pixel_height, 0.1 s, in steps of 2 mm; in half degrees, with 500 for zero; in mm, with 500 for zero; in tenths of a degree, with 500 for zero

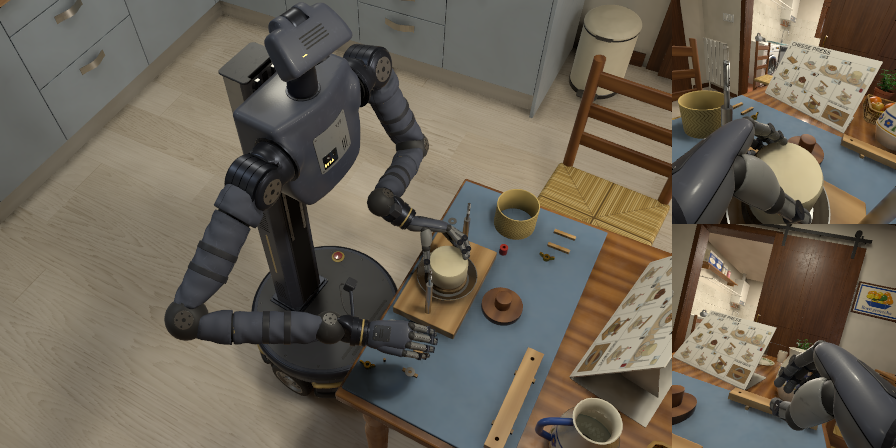R 101 1351 699, 75 65 13, 63 -66 -40, 13, tips 15 33 124, 22 61 125, 4 61 125, -12 62 122, -28 64 109. L 174 1411 941, 30 63 -71, -95 15 -27, 88, tips 14 7 125, 22 -92 127, 3 -101 126, -13 -97 122, -28 -92 108. Base. Camera 2295, -6 79 60, 100 8 0

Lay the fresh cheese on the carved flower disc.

R426335472t500500500i500500500m500499500 L446261439500500500485t500474503i498505500m503521499r501505500l500500500
